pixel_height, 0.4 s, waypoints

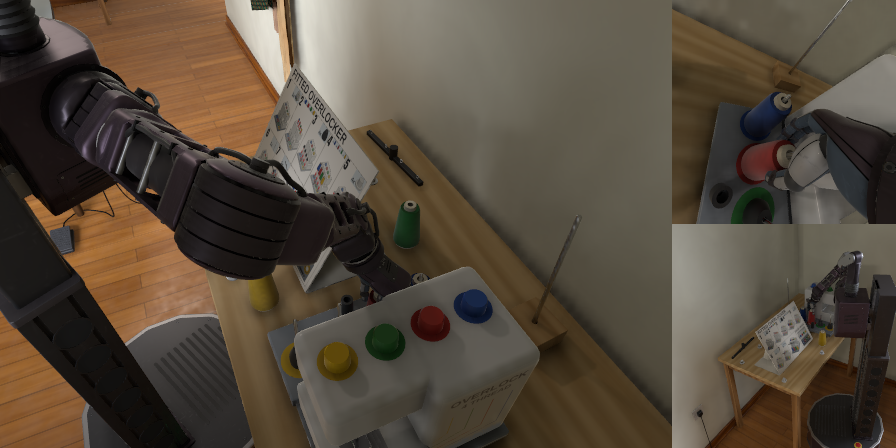R 61 651 454, -17 99 4, 96 17 -22, 37, tips 12 14 104, 20 63 105, 5 63 105, -9 36 47, -19 35 42. Base. Camera 769, -2 72 70, 100 2 0

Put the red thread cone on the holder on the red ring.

R381300117500500500499t500499500i500501500m500501500r500500500l500500500 B500500500
